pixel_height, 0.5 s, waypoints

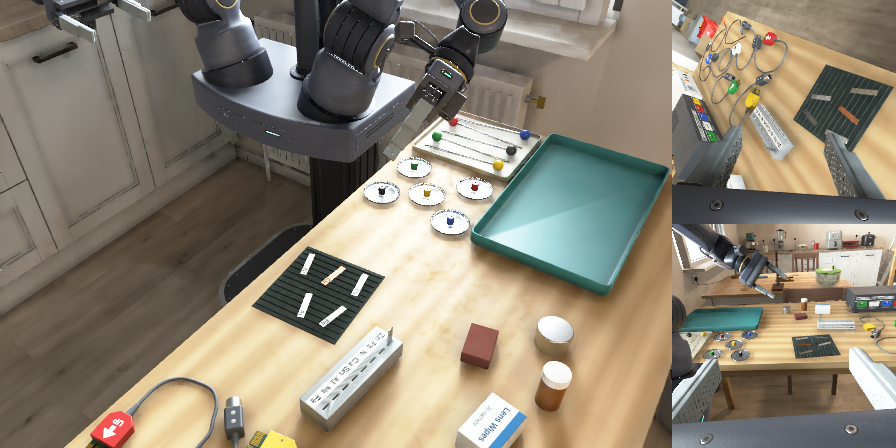R -388 392 1023, 82 17 -55, -55 -4 -83, 110. L 79 467 735, -58 56 -60, -7 70 72, 70. Camera 689, -1 64 77, 100 2 0

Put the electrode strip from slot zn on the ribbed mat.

R117023296 L377192183489503456488
